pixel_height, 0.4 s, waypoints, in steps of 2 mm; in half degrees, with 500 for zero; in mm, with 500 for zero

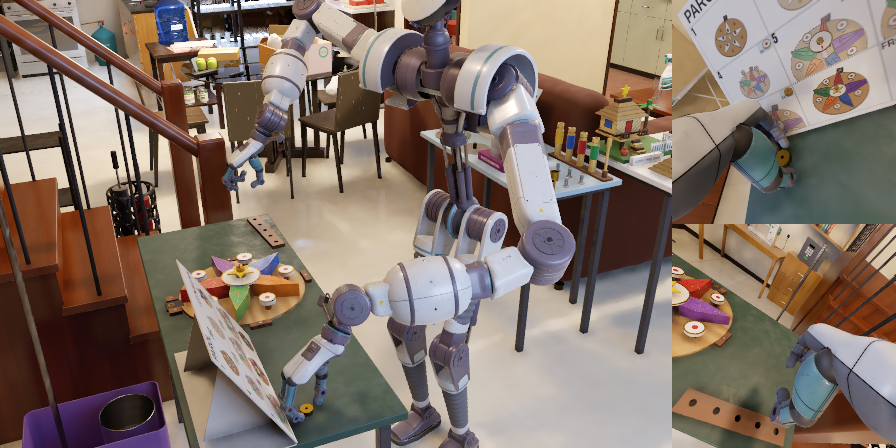R -333 854 2063, 0 100 -1, -93 0 -36, 23, tips 24 28 133, 25 89 135, 8 55 93. L -99 997 1158, 0 100 0, 79 0 62, 38, tips 22 -28 153, 30 -86 155, 5 -87 154. Camera 1819, -1 43 90, 100 3 0

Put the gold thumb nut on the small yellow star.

R244188482500500500499t500500500i500500500m500500499 L305403411500500500494t500498501i499500500m500500500
